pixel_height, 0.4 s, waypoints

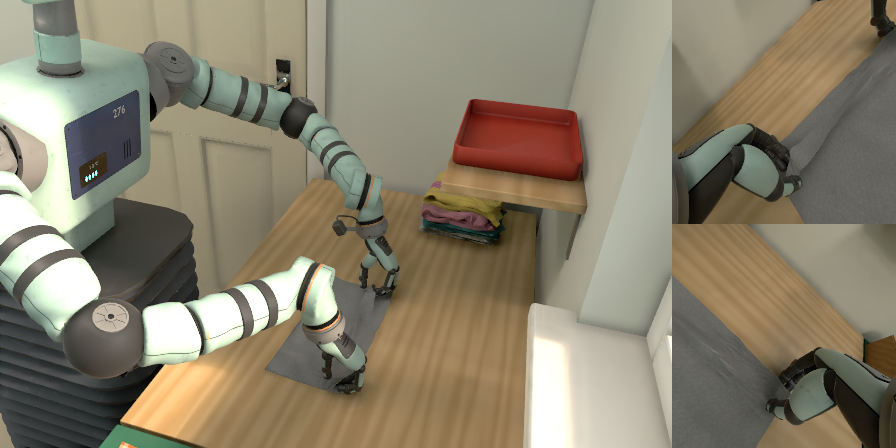R 17 704 666, -26 95 17, 89 30 -35, 15, tips 13 26 104, 18 53 105, 3 53 105. L 88 702 911, -32 95 1, -86 -30 41, 16, tips 13 -25 104, 18 -54 105, 3 -54 105. Base. Camera 723, 1 52 86, 100 -2 0

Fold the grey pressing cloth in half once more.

R350380022483499473505t500496500i500502500m500503500 L391290021497502467504t500503500i500497500m500497500 B500500500
